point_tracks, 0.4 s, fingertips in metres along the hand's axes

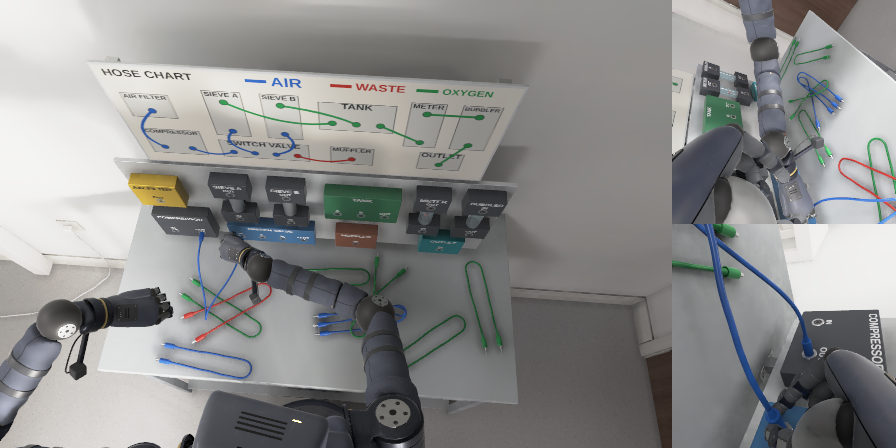R -280 60 1454, 7 -29 95, -99 -9 5, 1, tips 16 36 124, 18 58 126, 6 45 63, -10 43 56, -22 42 51. L -395 188 1094, 1 0 100, -100 1 1, 19, tips 16 -23 124, 16 -71 125, 6 -43 74, -10 -41 66, -22 -39 59. Base. Camera 1442, -1 -42 -91
0: (227.9, 258.1, 1.340)
1: (242.7, 243.8, 1.454)
2: (235.8, 243.1, 1.455)
3 thumb: (0.016, 0.036, 0.124)
4 index: (0.018, 0.058, 0.126)
5 middle: (0.006, 0.045, 0.063)
6 ring: (-0.010, 0.043, 0.056)
7 little: (-0.022, 0.042, 0.051)
10: (133.1, 318.7, 0.974)
11: (146.8, 308.2, 1.094)
12: (164.5, 308.1, 1.094)
13 thumb: (0.016, -0.023, 0.124)
14 index: (0.016, -0.071, 0.125)
15 middle: (0.006, -0.043, 0.074)
16 ring: (-0.010, -0.041, 0.066)
17 little: (-0.022, -0.039, 0.059)
base: (0.000, 0.000, 0.000)

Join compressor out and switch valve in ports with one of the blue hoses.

0: (227.6, 258.2, 1.339)
1: (242.4, 243.7, 1.453)
2: (235.7, 243.1, 1.454)
3 thumb: (0.019, 0.066, 0.110)
4 index: (0.022, 0.026, 0.110)
5 middle: (0.006, 0.044, 0.063)
7 little: (-0.021, 0.042, 0.051)
10: (132.9, 318.6, 0.975)
11: (146.7, 308.1, 1.095)
12: (164.3, 308.1, 1.094)
13 thumb: (0.015, -0.023, 0.124)
14 index: (0.015, -0.071, 0.125)
16 ring: (-0.010, -0.040, 0.066)
